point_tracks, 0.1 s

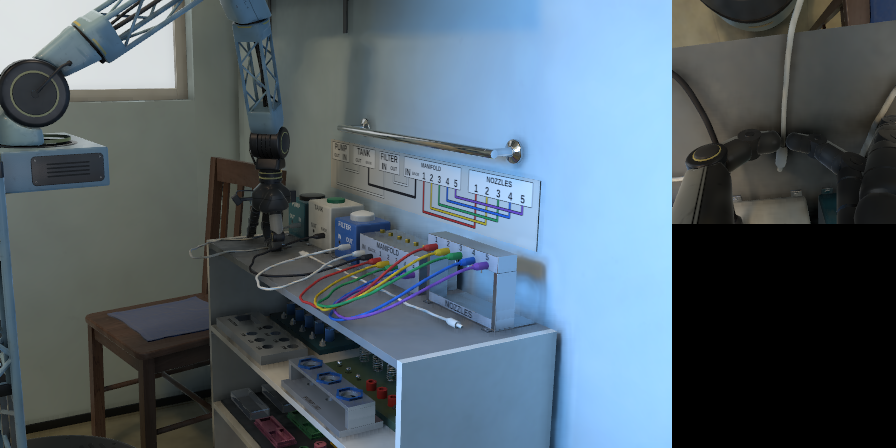R -165 64 2029, 0 97 23, -32 -22 92, 5, tips 0 -16 157, 30 123 159, 0 13 160, -30 122 160. Camera 491, 0 -98 -21
0: (270.1, 202.5, 2.002)
1: (272.2, 249.1, 2.017)
2: (269.9, 246.7, 2.040)
3: (0.000, -0.016, 0.157)
4: (0.030, 0.123, 0.159)
5: (0.000, 0.013, 0.160)
6: (-0.030, 0.122, 0.160)

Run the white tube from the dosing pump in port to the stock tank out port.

0: (270.0, 202.7, 2.002)
1: (272.0, 249.1, 2.020)
2: (270.1, 247.2, 2.038)
3: (0.000, -0.013, 0.158)
4: (0.030, 0.124, 0.157)
5: (0.000, 0.008, 0.160)
6: (-0.030, 0.124, 0.157)
